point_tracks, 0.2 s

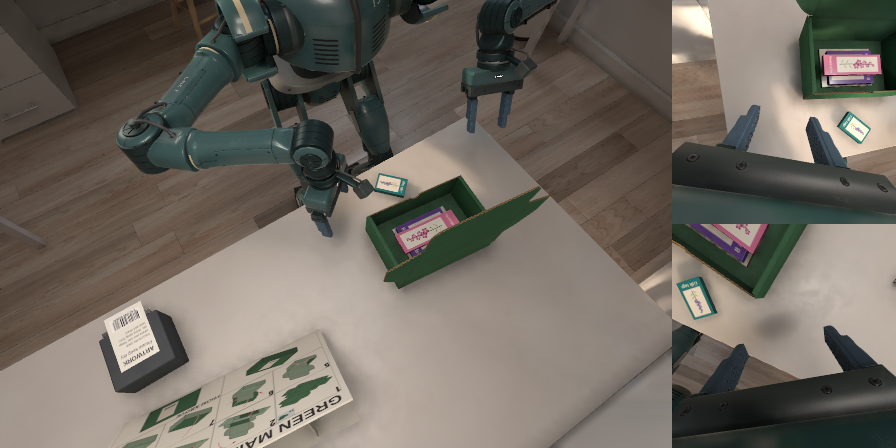R -2 -30 785, 16 46 87, -30 87 -40, 97. L 329 -218 833, 11 81 58, -98 18 -6, 60. Base. Camera 836, -2 -42 -91
0: (322.9, 175.2, 0.680)
1: (342.6, 184.8, 0.809)
2: (325.2, 233.3, 0.762)
10: (492.7, 65.5, 0.763)
11: (468.0, 126.0, 0.830)
12: (503.2, 120.0, 0.835)
base: (0.000, 0.000, 0.000)

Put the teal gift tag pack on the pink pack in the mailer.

0: (349.3, 163.0, 0.709)
1: (361.0, 175.6, 0.837)
2: (347.2, 217.7, 0.794)
10: (492.9, 65.5, 0.763)
11: (468.2, 126.0, 0.830)
12: (503.3, 120.0, 0.835)
